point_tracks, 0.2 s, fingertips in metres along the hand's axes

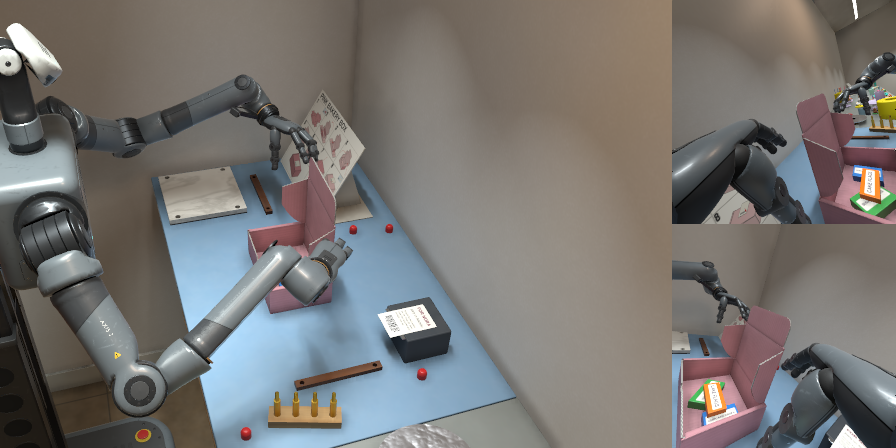R -38 96 1537, -14 38 92, 55 -74 39, 93, tips 16 -8 123, 29 102 125, 6 102 125, -18 102 121. L -119 -165 1844, 17 99 4, -84 12 53, 93, tips 16 9 123, 29 -101 125, 6 -102 124, -17 -101 121. Base. Camera 2059, 4 -80 -60
0: (324.3, 247.7, 1.427)
1: (303.1, 286.3, 1.516)
2: (331.7, 246.8, 1.559)
3 thumb: (0.016, -0.008, 0.123)
4 index: (0.029, 0.102, 0.125)
5 middle: (0.006, 0.102, 0.125)
6 ring: (-0.018, 0.102, 0.121)
10: (282.5, 115.7, 1.839)
11: (273.2, 164.2, 1.874)
12: (307.7, 157.0, 1.813)
13 thumb: (0.016, 0.009, 0.123)
14 index: (0.029, -0.101, 0.125)
15 middle: (0.006, -0.102, 0.124)
16 ring: (-0.017, -0.101, 0.121)
base: (0.000, 0.000, 0.000)

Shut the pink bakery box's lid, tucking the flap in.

0: (340.9, 247.4, 1.427)
1: (314.6, 280.6, 1.520)
2: (340.7, 239.1, 1.559)
3 thumb: (0.017, -0.008, 0.123)
4 index: (0.028, 0.102, 0.125)
5 middle: (0.006, 0.102, 0.124)
6 ring: (-0.017, 0.102, 0.121)
10: (288.3, 115.0, 1.847)
11: (278.1, 163.8, 1.870)
12: (311.9, 154.8, 1.807)
